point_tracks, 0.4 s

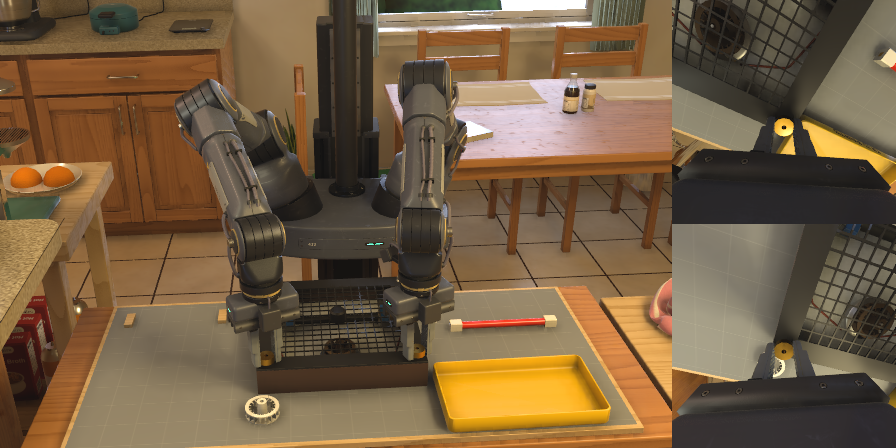R -118 222 1294, 2 90 43, 91 -19 36, 25. L 138 212 1304, 2 90 44, 90 -20 38, 25. Base. Camera 1592, -2 -90 -44
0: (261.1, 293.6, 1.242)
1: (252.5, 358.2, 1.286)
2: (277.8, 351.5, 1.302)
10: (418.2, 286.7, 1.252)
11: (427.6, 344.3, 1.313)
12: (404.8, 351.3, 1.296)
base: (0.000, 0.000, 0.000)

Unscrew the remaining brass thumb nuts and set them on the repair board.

0: (260.4, 293.7, 1.241)
1: (262.8, 358.2, 1.285)
2: (266.6, 351.3, 1.303)
10: (417.9, 286.3, 1.253)
11: (416.5, 343.9, 1.314)
12: (415.1, 350.7, 1.296)
